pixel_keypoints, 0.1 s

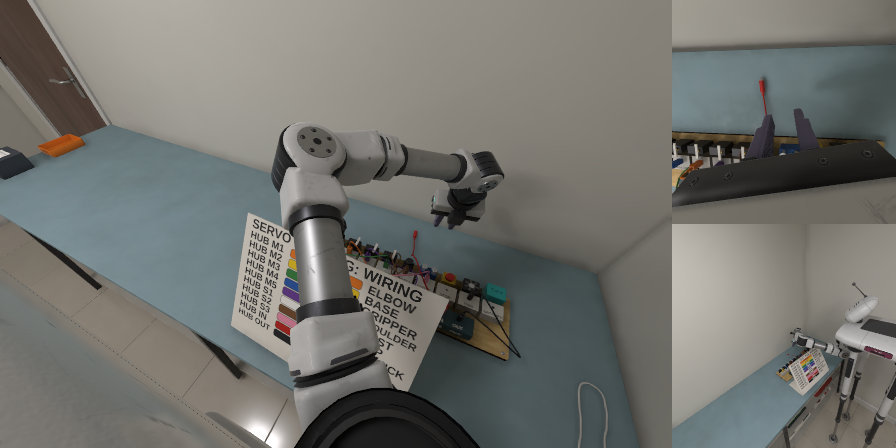R 297 -2 721, 4 45 89, 97 18 -14, 28. Base. Camera 645, 0 -71 -71

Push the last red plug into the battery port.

R612476555587495555604499560 B500500500
